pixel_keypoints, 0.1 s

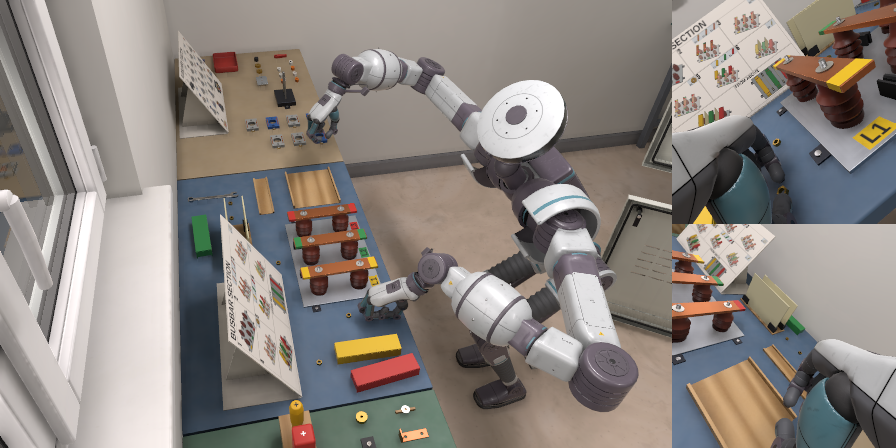R -45 -295 1995, -2 75 66, -80 38 -46, 7, tips 24 39 133, 26 77 135, 9 54 93. L 124 266 1609, -9 76 65, 99 1 12, 6, tips 24 -40 133, 27 -77 135, 9 -54 93. Base. Camera 1262, 2 -75 -66

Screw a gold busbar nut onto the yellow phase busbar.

R486327500t500500500i500500500m500500500 L549595499546638499539639500t500496501i500504500m500500500 B500500500
